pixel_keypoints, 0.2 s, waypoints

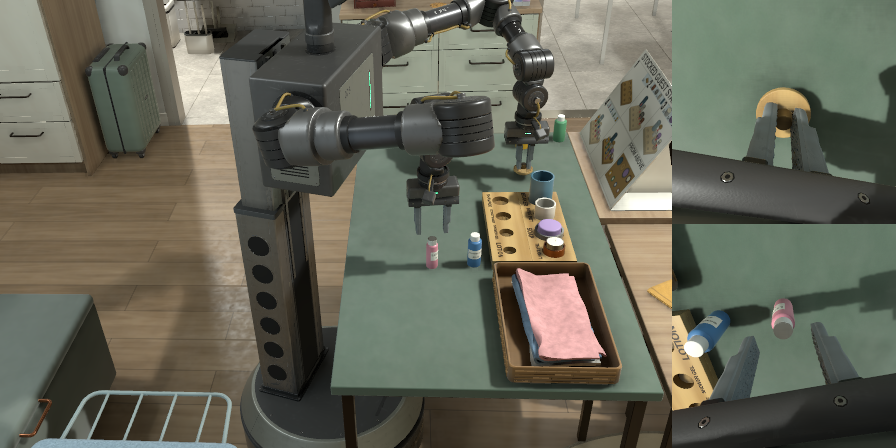R 218 8 1692, 6 83 56, -100 6 1, 51. L 514 -164 2039, 6 83 56, -100 1 9, 15. Base. Camera 1081, -6 -83 -56

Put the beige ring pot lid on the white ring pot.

R595436500610502500579505500 L690337491681397491691397491 B500500500
